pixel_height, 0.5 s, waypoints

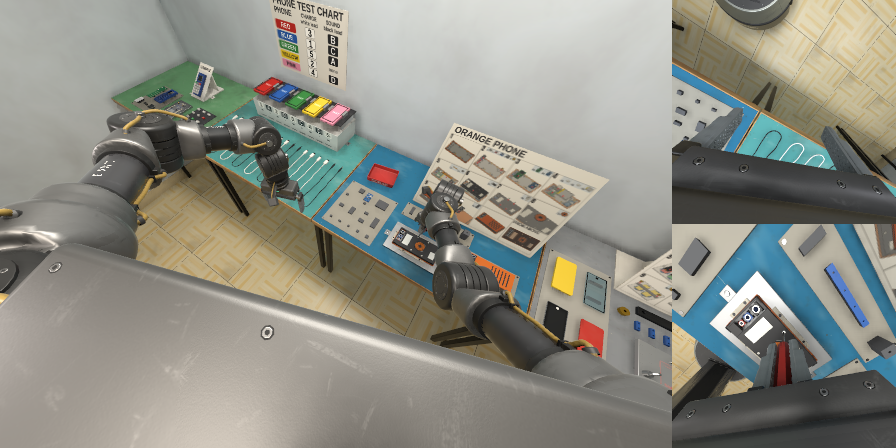R 330 749 424, 0 100 0, 89 0 46, 16. L -179 671 480, 0 100 0, -97 0 26, 110. Base. Camera 840, 0 86 51, 100 0 0

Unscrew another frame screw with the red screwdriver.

R423228090501375500485 L285204169 B500500500
